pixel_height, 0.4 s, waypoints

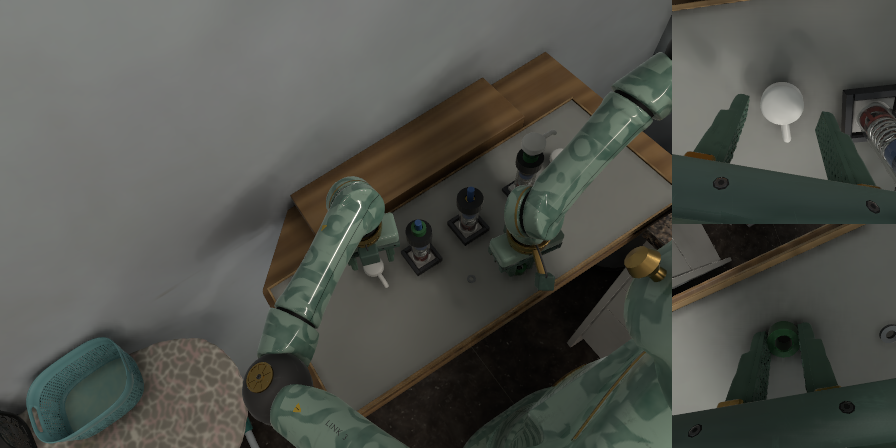R 162 945 373, 0 100 -1, -93 0 -36, 25. L -105 907 392, 0 100 0, 98 0 18, 58. Base. Camera 978, -17 87 45, 98 19 0

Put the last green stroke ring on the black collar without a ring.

R519254076500497501497 B500500500
